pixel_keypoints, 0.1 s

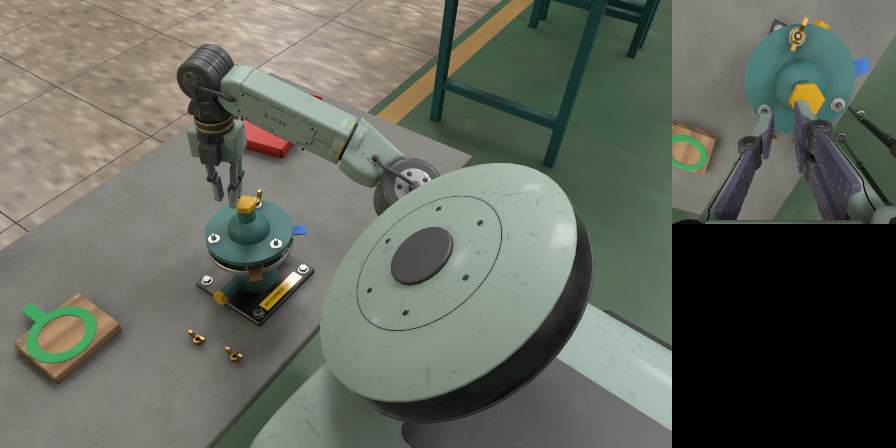R -199 -58 1108, 0 71 70, 98 14 -15, 20. Base. Camera 1004, 0 -70 -71

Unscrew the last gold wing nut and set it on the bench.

R399349534396422535415430530 B500500500
